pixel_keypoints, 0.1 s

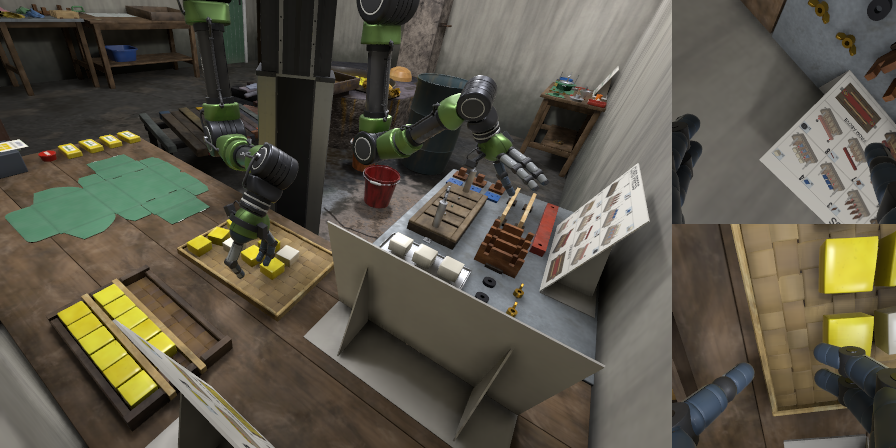R -192 94 755, -11 81 58, 60 -41 69, 48, tips 0 -33 145, 12 32 147, -12 32 147. L 440 -87 778, 54 84 -9, 13 3 99, 126, tips 0 75 145, 12 -74 147, -12 -74 147. Base. Camera 622, 11 -80 -58

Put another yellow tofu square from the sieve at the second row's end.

R434480558423553553445531555t500500500i500500500m500500500 L655382500i500500500m500500500 B500500500
